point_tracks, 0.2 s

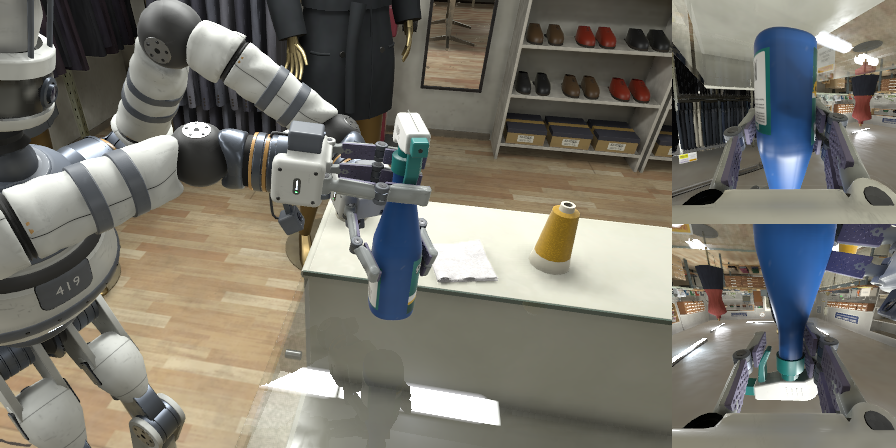R 81 -47 525, 99 12 4, 4 -56 83, 46. L 76 46 590, 32 76 -56, 94 -17 29, 59. Camera 507, 2 -83 -56
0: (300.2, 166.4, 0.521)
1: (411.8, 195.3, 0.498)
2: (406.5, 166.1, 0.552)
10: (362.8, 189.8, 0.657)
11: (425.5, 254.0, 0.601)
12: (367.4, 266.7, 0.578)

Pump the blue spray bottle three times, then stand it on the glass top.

0: (300.2, 165.9, 0.521)
1: (413.4, 203.0, 0.483)
2: (405.3, 159.5, 0.566)
10: (362.2, 188.6, 0.658)
11: (420.7, 253.1, 0.599)
12: (371.1, 264.1, 0.580)
